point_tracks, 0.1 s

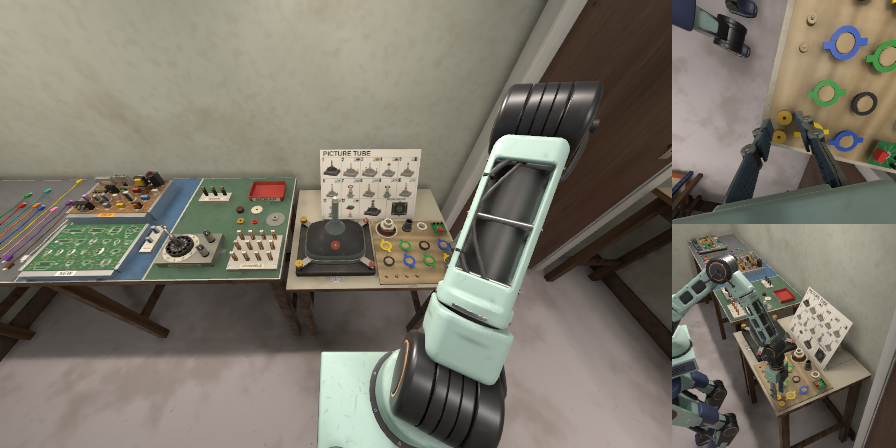R 422 158 793, 0 66 75, -51 -65 56, 40. Base. Camera 752, 0 -66 -75
0: (469.7, 248.2, 0.703)
1: (461.2, 274.3, 0.776)
2: (447.4, 261.4, 0.810)
base: (0.000, 0.000, 0.000)

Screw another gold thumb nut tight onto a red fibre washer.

0: (468.0, 249.7, 0.710)
1: (459.8, 275.4, 0.783)
2: (446.1, 262.5, 0.817)
